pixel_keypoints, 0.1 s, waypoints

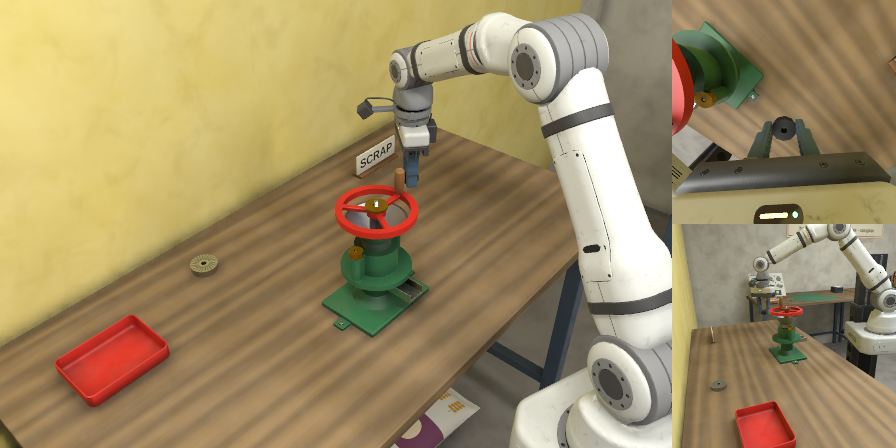R 144 -95 1298, 4 80 59, -8 -59 80, 32. Base. Camera 1709, -3 -80 -60

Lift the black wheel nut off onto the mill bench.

R575365519573448528574439508 B501500500
